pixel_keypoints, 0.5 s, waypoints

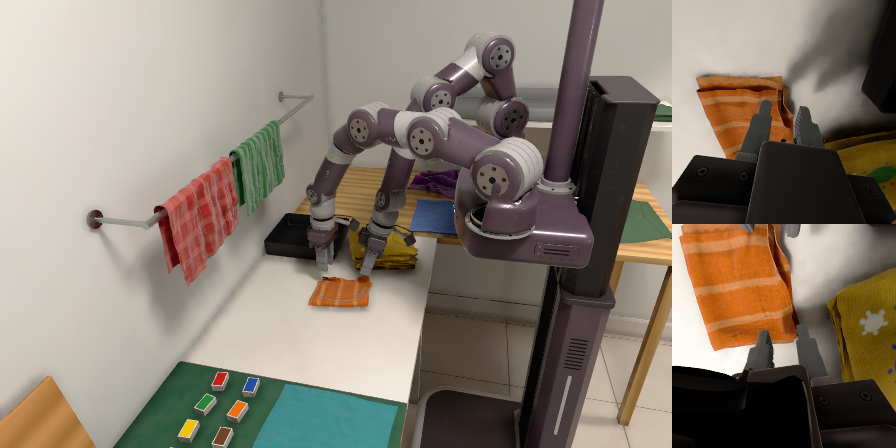R 85 122 1334, -26 84 48, 11 -47 88, 29. L -30 113 1354, 4 89 45, 40 -43 81, 29. Base. Camera 1565, -5 -88 -48

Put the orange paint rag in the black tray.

R535503474523566474525549480 L474480446484532452472546449 B500500500
